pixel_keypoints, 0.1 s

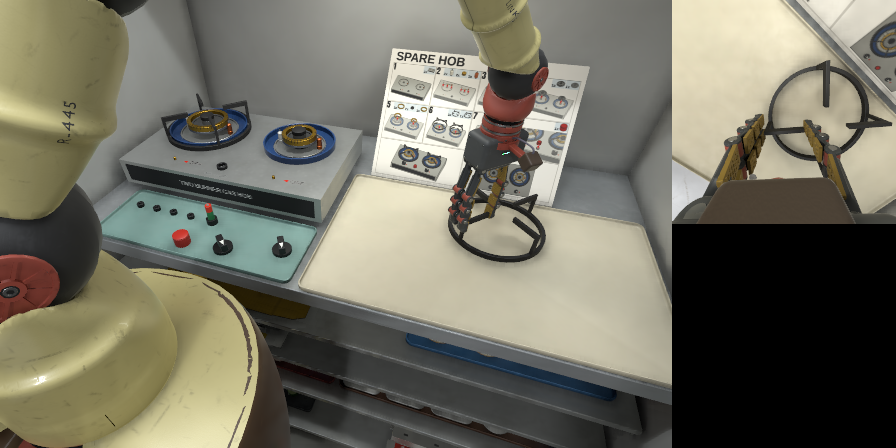R 274 -21 783, 0 75 66, 92 -27 30, 63. Base. Camera 1381, -1 -75 -66

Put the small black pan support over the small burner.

R654401495623486497653473493 B500500500
